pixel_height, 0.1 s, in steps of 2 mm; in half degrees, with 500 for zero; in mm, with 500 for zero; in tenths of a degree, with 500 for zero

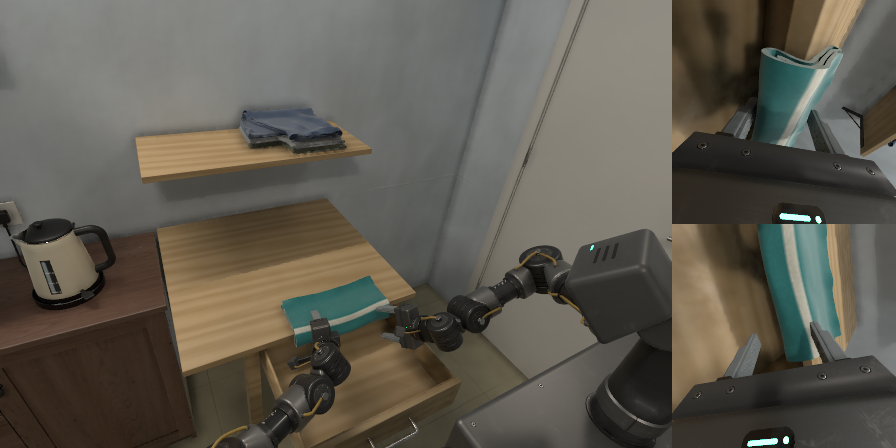R 199 810 741, -61 53 59, -25 -83 50, 70. L 4 817 717, -18 42 89, -19 -90 38, 70. Base. Camera 1623, 4 54 84, 100 -7 0

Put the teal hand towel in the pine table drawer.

R382322405500500500500 L316325403500500501500 B500500500
